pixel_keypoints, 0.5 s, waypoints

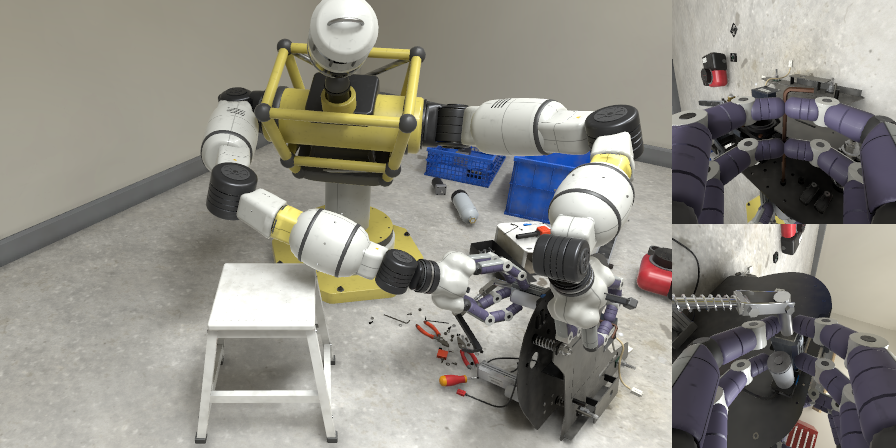R 459 174 1500, 93 17 32, 24 -95 -19, 12, tips 29 -15 234, 29 23 235, -29 28 234, -29 -32 234. L 607 223 1338, 52 47 71, -46 86 -23, 0, tips 30 12 210, 29 -10 210, -29 -11 209, -29 12 209. Camera 1221, 2 -87 -49

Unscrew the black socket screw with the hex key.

R634587498671603499674592500t500520491i499454473m499468488r499538484 L744612503753651501758630503t500508500i500490501m500492500r500508500
